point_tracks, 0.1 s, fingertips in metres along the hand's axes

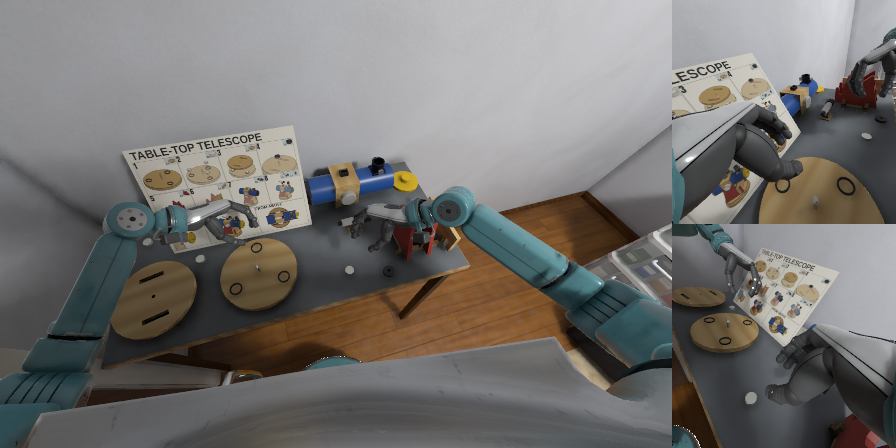R 71 41 601, -38 71 59, -67 -65 36, 37, tips 15 21 124, 24 73 125, 6 73 125. L -222 21 595, 55 56 62, -36 83 -43, 37, tips 15 -21 124, 24 -72 125, 7 -73 125. Base. Camera 654, 0 -56 -83
0: (387.9, 202.5, 0.531)
1: (371.7, 247.1, 0.591)
2: (355.5, 231.7, 0.612)
3 thumb: (0.015, 0.021, 0.124)
4 index: (0.024, 0.073, 0.125)
5 middle: (0.006, 0.073, 0.125)
10: (202.0, 201.3, 0.521)
11: (239.3, 241.1, 0.583)
12: (251.2, 221.9, 0.607)
13 thumb: (0.015, -0.021, 0.124)
14 index: (0.024, -0.072, 0.125)
15 middle: (0.007, -0.073, 0.125)
base: (0.000, 0.000, 0.000)

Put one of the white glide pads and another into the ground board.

0: (373.8, 214.6, 0.531)
1: (366.5, 254.8, 0.605)
2: (348.7, 241.7, 0.622)
4 index: (0.024, 0.072, 0.125)
5 middle: (0.006, 0.072, 0.125)
10: (190.4, 202.2, 0.526)
11: (221.6, 243.4, 0.595)
12: (237.5, 225.9, 0.615)
15 middle: (0.007, -0.072, 0.125)
